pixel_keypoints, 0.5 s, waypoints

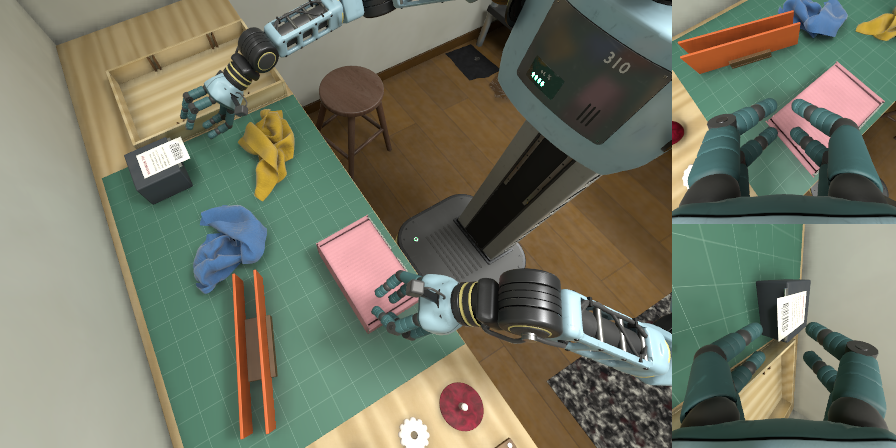R -324 -237 790, -71 62 33, -49 -10 -86, 44, tips 18 -30 131, 19 30 131, -19 31 131, -19 -30 131. L 87 136 561, -66 19 73, 19 -89 40, 14, tips 18 15 131, 19 -15 131, -19 -15 131, -19 15 131. Base. Camera 731, -4 -41 -91

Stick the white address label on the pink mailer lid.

R378328538357385525342376549t500512500i500492500m500490500r500510500 L615618499552602501549636497t500500500m500501500r500500500 B500500500
